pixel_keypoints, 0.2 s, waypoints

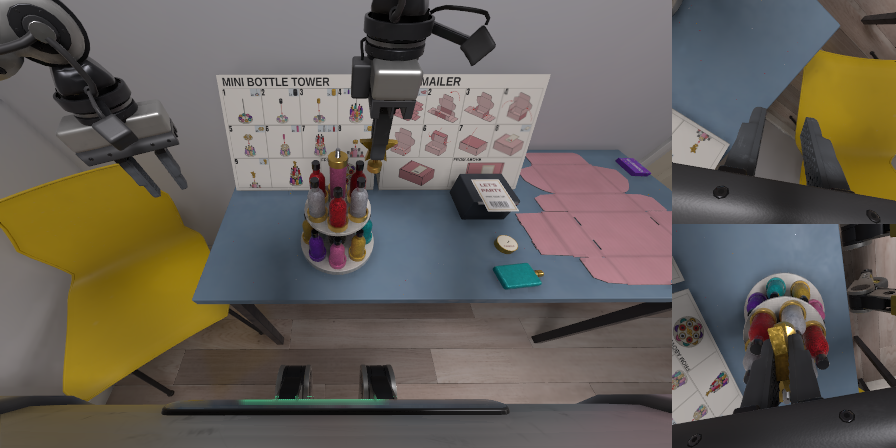R 64 -117 344, 0 61 79, -3 79 -61, 10. L -287 -67 381, 0 61 80, -89 36 -28, 32. Base. Head 0 53. Camera 489, 0 -61 -80

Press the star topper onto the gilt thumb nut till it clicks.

R524183412516346431517357446 L276336500315447500348433500 B500500500
